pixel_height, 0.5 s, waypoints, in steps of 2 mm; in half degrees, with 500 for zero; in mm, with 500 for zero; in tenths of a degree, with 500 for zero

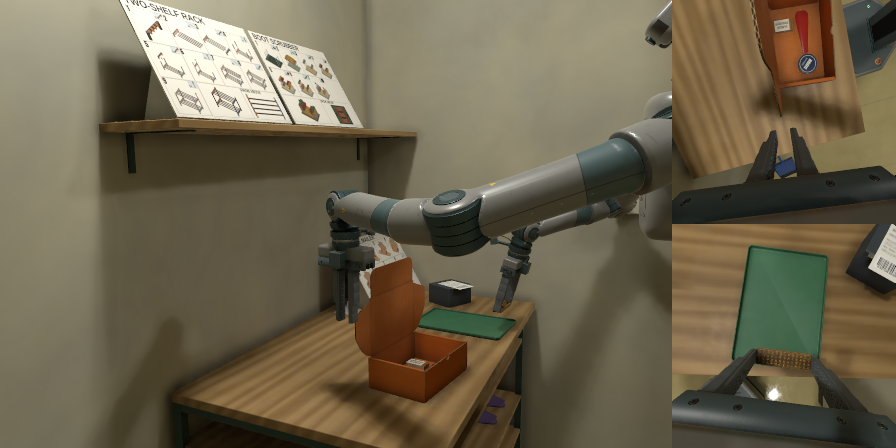R 533 506 1725, -21 97 14, 57 0 82, 99. L 17 382 1227, 0 100 0, 80 0 -59, 24. Base. Camera 1412, 0 13 99, 100 2 0

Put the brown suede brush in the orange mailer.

R470306469500501500493 L346315515500500500500
